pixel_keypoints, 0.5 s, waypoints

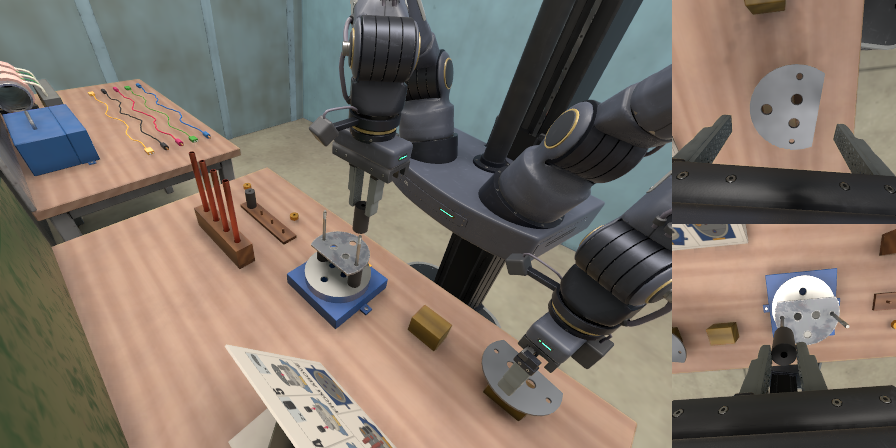R 45 -35 516, -5 76 64, -69 -49 53, 26. L 295 210 474, -5 76 64, 84 -31 44, 110. Base. Camera 552, 5 -77 -64

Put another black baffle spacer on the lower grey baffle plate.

R536372508532478520522470494 L729650527712685521663749523 B500500500
